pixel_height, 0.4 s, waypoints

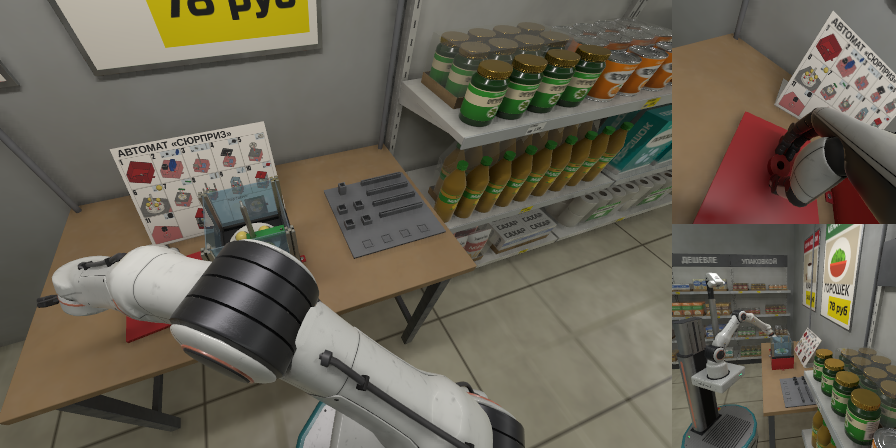R -459 696 360, 0 100 0, -18 0 98, 34, tips 22 37 176, 34 92 177, 9 93 178, -14 58 86, -30 58 77. Base. Camera 722, 0 77 64, 100 0 0

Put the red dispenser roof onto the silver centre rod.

R159282050501500500485t501514498i499494498m500492497r499501496l500501495 B500500500
